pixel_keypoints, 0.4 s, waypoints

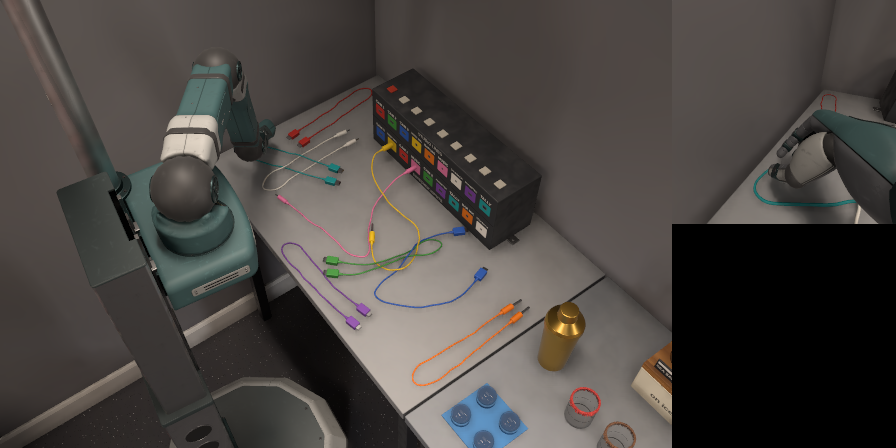R -236 -245 2056, -42 14 90, 69 -59 42, 5, tips 15 32 124, 16 61 125, 6 43 75. Base. Camera 1497, -6 -62 -78

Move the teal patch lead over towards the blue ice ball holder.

R419378509399400507408390509t500500500i500500500m500500500 B500500500
